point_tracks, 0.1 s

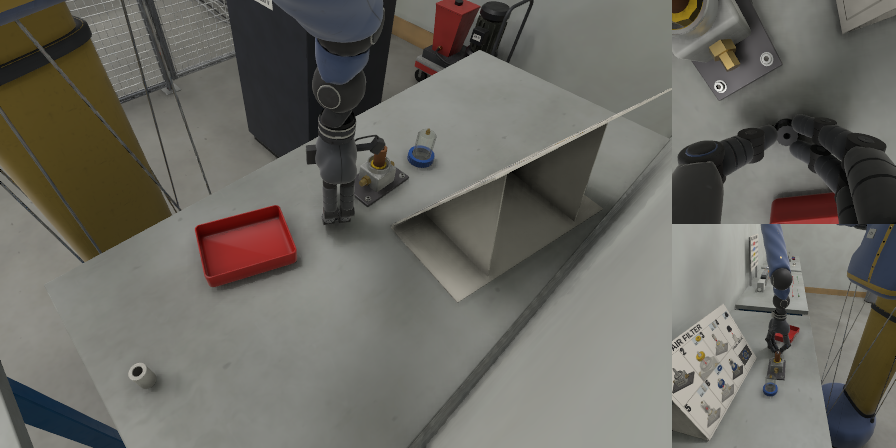R -6 -35 751, -4 62 78, 18 77 -61, 14, tips 0 -19 176, 15 18 178, -15 17 178. Camera 590, 4 -62 -78
0: (334.1, 159.2, 0.658)
1: (330.2, 198.8, 0.762)
2: (333.2, 211.6, 0.741)
3: (0.000, -0.019, 0.176)
4: (0.015, 0.018, 0.178)
5: (-0.015, 0.017, 0.178)

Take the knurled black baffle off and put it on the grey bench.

0: (334.2, 159.1, 0.658)
1: (330.1, 198.1, 0.763)
2: (333.4, 212.2, 0.740)
3: (0.000, -0.021, 0.176)
4: (0.015, 0.021, 0.178)
5: (-0.015, 0.020, 0.178)
